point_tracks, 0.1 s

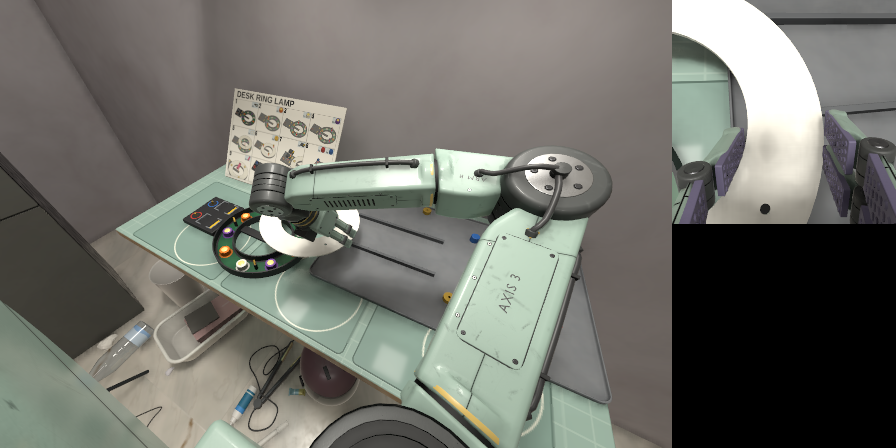R 3 22 623, 43 31 85, 81 28 -51, 55. Base. Head 28 43. Camera 520, 0 -73 -68
0: (311.5, 215.8, 0.521)
1: (324.2, 227.6, 0.642)
2: (349.2, 236.9, 0.604)
base: (0.000, 0.000, 0.000)
head: (0.495, 0.750)

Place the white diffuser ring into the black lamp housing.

0: (286.9, 214.0, 0.523)
1: (308.4, 227.9, 0.639)
2: (326.6, 237.2, 0.604)
